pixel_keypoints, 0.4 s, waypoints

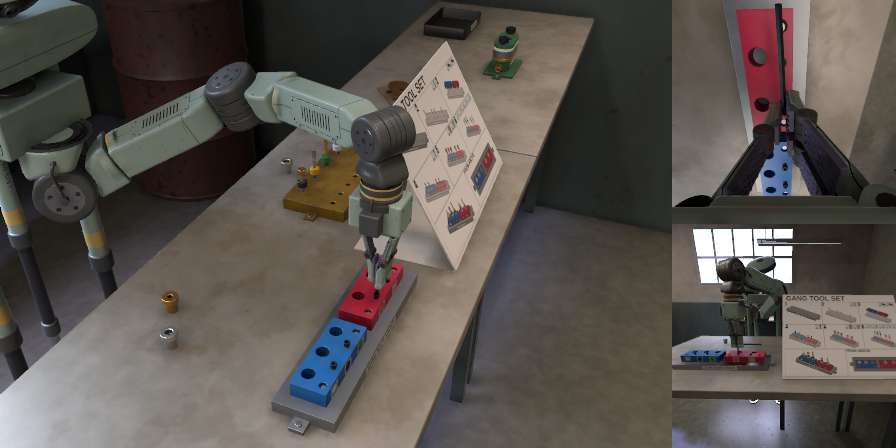R 68 78 1070, 1 83 56, 90 24 -36, 4. Base. Camera 767, -1 -83 -56

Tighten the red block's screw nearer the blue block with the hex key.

R542478502535570501546574502 B500500500
